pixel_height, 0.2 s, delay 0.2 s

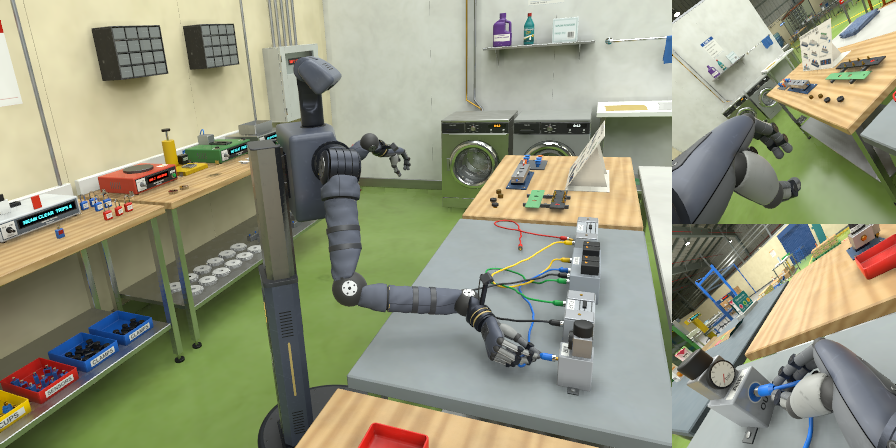R 403 727 1070, 82 31 -48, -50 0 -86, 0, tips 16 39 125, 21 57 126, 5 50 122, -10 40 66, -22 39 59. L 234 534 2154, 28 94 22, -67 35 -66, 33, tips 15 -23 124, 23 -71 125, 6 -70 126, -10 -40 66, -21 -39 59. Base. Camera 778, -3 33 94, 100 8 0

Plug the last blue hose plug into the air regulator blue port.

R547354054500500500499t500503499i500496499m500500500r500500500l500500500 L402169244500500500499t500500500i500500500m500500500r500500500l500500499 B500500500
